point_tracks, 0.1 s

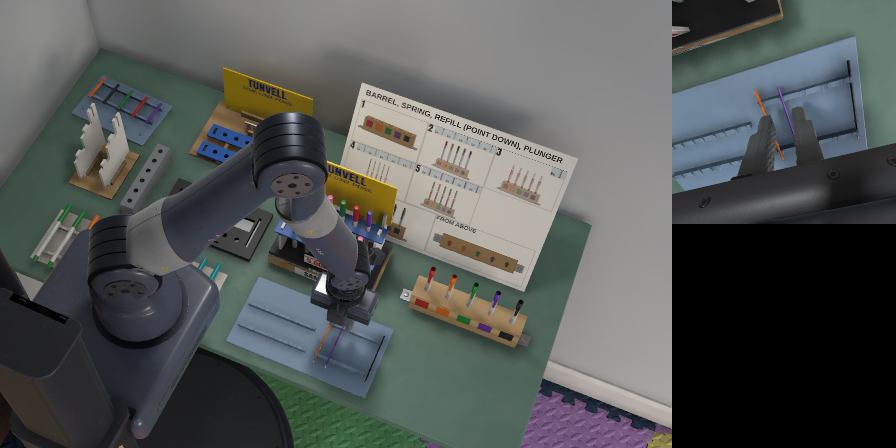R 11 179 1786, -4 51 86, 92 35 -16, 19. Base. Camera 1689, 4 -51 -86
0: (344.2, 291.2, 1.682)
1: (331.3, 316.3, 1.789)
2: (350.9, 324.1, 1.783)
base: (0.000, 0.000, 0.000)

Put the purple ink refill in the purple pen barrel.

0: (347.9, 287.3, 1.706)
1: (336.1, 313.0, 1.812)
2: (352.6, 319.6, 1.807)
